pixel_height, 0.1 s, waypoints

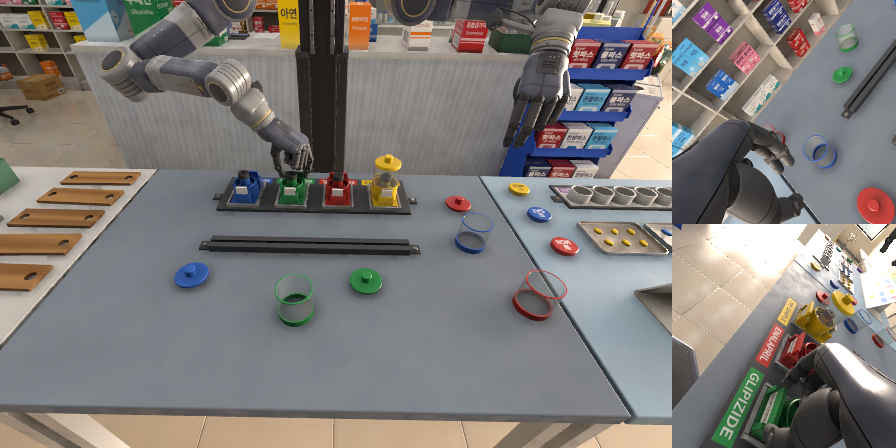R -95 392 665, 0 100 0, 100 0 -3, 26, tips 15 18 124, 15 74 125, 7 45 63, -10 43 56, -22 42 51. L 336 242 558, 0 100 0, 36 0 93, 29, tips 15 -25 125, 23 -69 126, 6 -69 125, -10 -40 66, -21 -39 60. Base. Camera 445, 1 64 77, 100 -2 0

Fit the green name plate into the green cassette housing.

R293171053501499500499t500499500i500501500m500499500r500500500l500500500 L512134202500500500499t500500500i500500500m500500500r500500499l500500500 B500500500
